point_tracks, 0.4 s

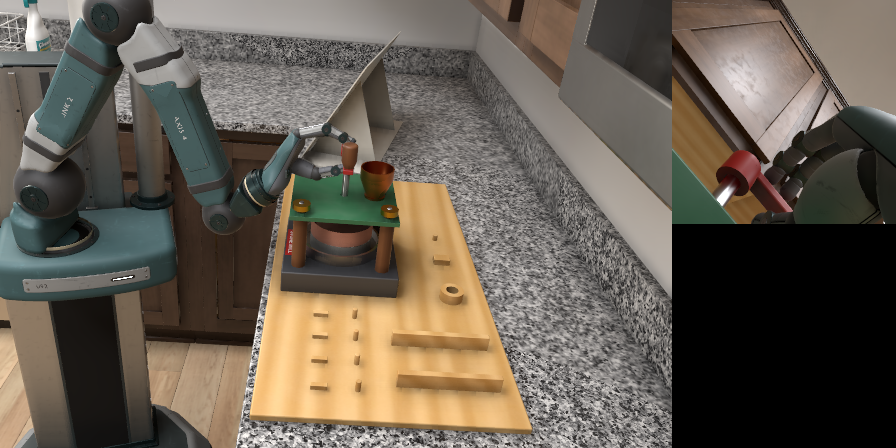R 16 -112 1020, 99 8 -15, 1 -91 -41, 23, tips 16 28 124, 25 66 126, 5 65 125. Base. Camera 1556, 8 -87 -49
0: (272.8, 149.1, 1.038)
1: (344.5, 166.4, 1.029)
2: (345.1, 141.2, 1.012)
3: (0.016, 0.028, 0.124)
4: (0.025, 0.066, 0.126)
5: (0.005, 0.065, 0.125)
base: (0.000, 0.000, 0.000)

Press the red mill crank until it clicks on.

0: (271.1, 149.0, 1.038)
1: (342.8, 167.0, 1.030)
2: (343.3, 140.2, 1.011)
3: (0.016, 0.026, 0.124)
4: (0.024, 0.067, 0.125)
5: (0.006, 0.067, 0.125)
